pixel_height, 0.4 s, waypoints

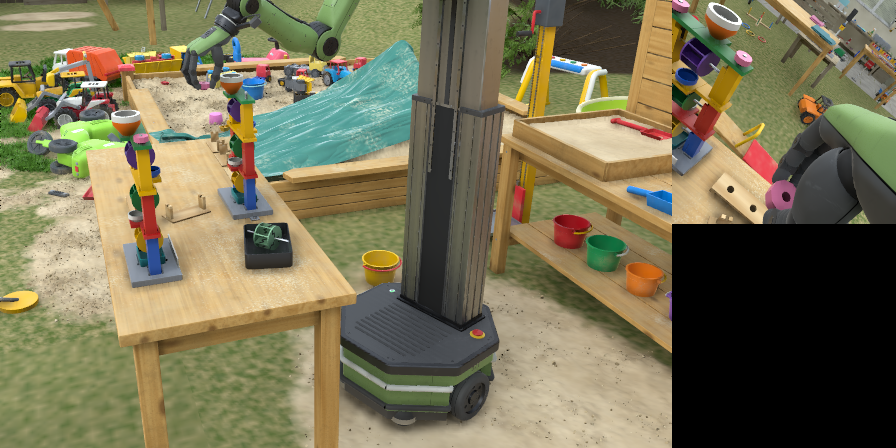R -320 419 1738, -7 100 -3, -87 -7 -49, 21, tips 15 29 124, 21 65 125, 4 66 125, -12 61 122. Base. Camera 776, 1 42 91, 100 -1 0

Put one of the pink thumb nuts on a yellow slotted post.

R235081360501488495485t501512497i500492498m500496499r500501500 B500500500
